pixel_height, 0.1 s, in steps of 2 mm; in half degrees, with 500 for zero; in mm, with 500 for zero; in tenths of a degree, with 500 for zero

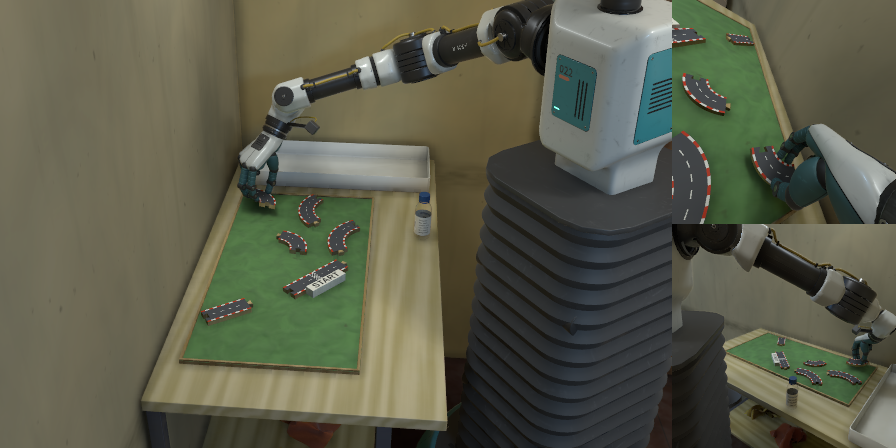R -168 902 1615, 0 100 1, -73 1 -68, 27, tips 15 27 123, 23 69 125, 6 69 124, -10 40 60, -21 40 54. Base. Camera 1636, 0 52 85, 100 -1 0

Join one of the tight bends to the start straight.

R259192373500516500485t502517496i499494498m500493499r500501497l500500498 B500500500
